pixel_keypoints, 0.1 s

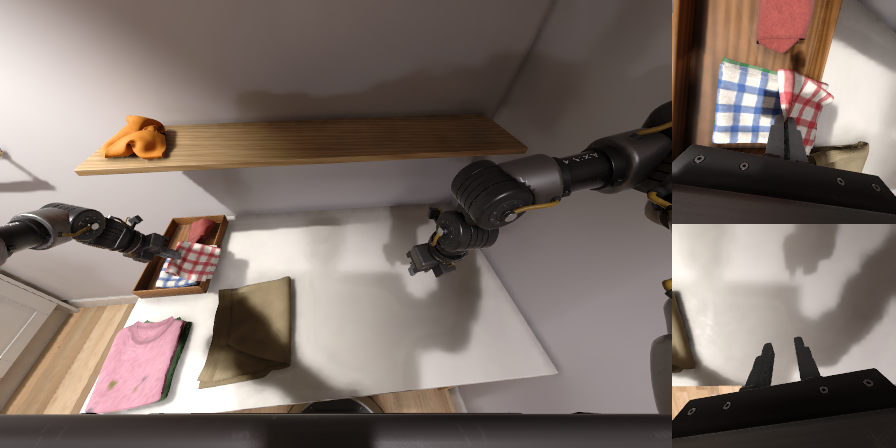R 214 115 573, -6 51 86, 97 -19 18, 29. L -545 108 760, 30 41 86, 94 -28 -19, 3. Base. Head 0 48. Camera 1524, 0 -67 -74

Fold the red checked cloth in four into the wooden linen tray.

R604537500 L299532507340547503334550507 B500500500 E499500
